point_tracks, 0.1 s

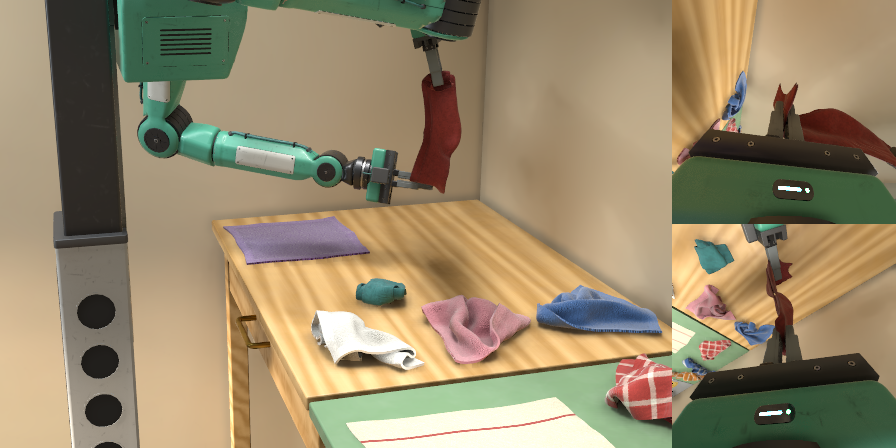R 206 -292 1991, 24 95 22, 23 -27 93, 6. L 190 -85 2047, 97 16 -18, 15 -99 -2, 4. Base. Camera 846, 0 -95 -30
0: (423.7, 19.5, 1.965)
1: (436.2, 79.2, 1.979)
2: (437.9, 77.4, 2.003)
10: (370.0, 173.8, 2.068)
11: (427.4, 176.6, 2.047)
12: (425.6, 187.9, 2.047)
base: (0.000, 0.000, 0.000)

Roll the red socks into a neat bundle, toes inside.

0: (424.6, 19.8, 1.965)
1: (436.6, 79.6, 1.980)
2: (438.2, 77.9, 2.003)
10: (370.0, 173.6, 2.069)
11: (427.2, 176.8, 2.046)
12: (425.7, 187.6, 2.050)
